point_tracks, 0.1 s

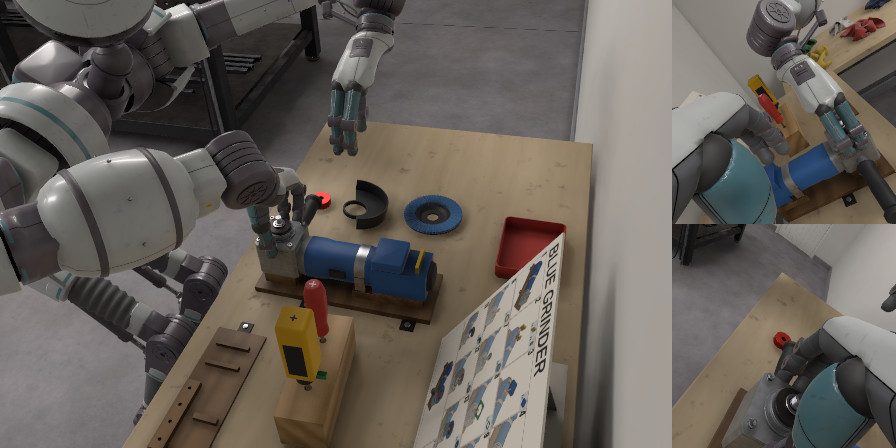R -96 12 1092, 10 74 66, 32 -65 69, 67, tips 21 15 153, 33 102 155, 9 102 154. L 30 -159 1099, 3 87 49, 28 -48 83, 86, tips 21 -5 153, 34 -111 155, 9 -111 154. Base. Camera 817, -9 -76 -65
0: (268.3, 175.4, 1.012)
1: (270.1, 247.2, 1.062)
2: (289.1, 214.1, 1.122)
3: (0.021, 0.015, 0.153)
4: (0.033, 0.102, 0.155)
5: (0.009, 0.102, 0.154)
10: (351.6, 63.8, 1.040)
11: (359.8, 121.5, 1.143)
12: (344.4, 143.3, 1.055)
13: (0.021, -0.005, 0.153)
14: (0.034, -0.111, 0.155)
15: (0.009, -0.111, 0.154)
base: (0.000, 0.000, 0.000)

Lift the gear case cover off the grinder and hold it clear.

0: (268.0, 174.2, 1.011)
1: (271.6, 243.0, 1.065)
2: (287.4, 215.7, 1.115)
3: (0.025, 0.062, 0.141)
4: (0.032, 0.077, 0.151)
5: (0.008, 0.078, 0.148)
14: (0.034, -0.112, 0.155)
15: (0.009, -0.112, 0.155)
